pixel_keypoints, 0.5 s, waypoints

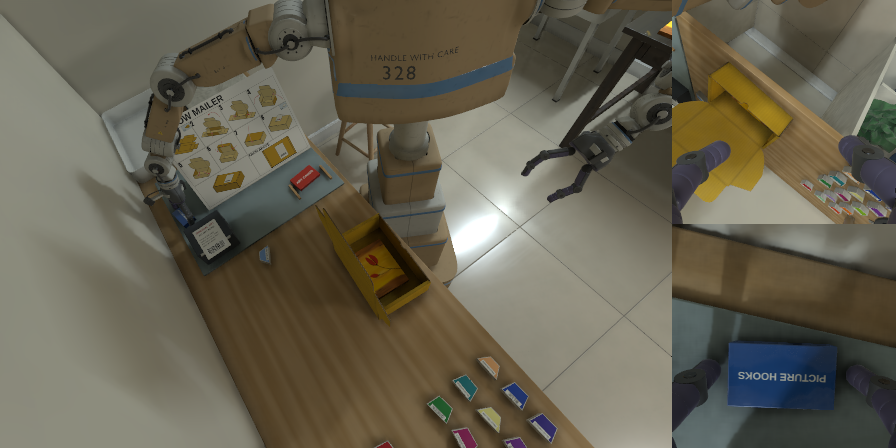R -514 -31 1141, -6 63 78, -71 -57 40, 92, tips 0 -55 146, 0 54 147. L 489 -95 808, -60 54 59, 76 61 22, 80, tips 0 49 147, 0 -48 147. Base. Camera 950, -11 -47 -88

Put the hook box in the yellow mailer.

R337448501356498503340472499t500506500i500496500 L755389500716460501688418499t500500500i500500500 B500500500
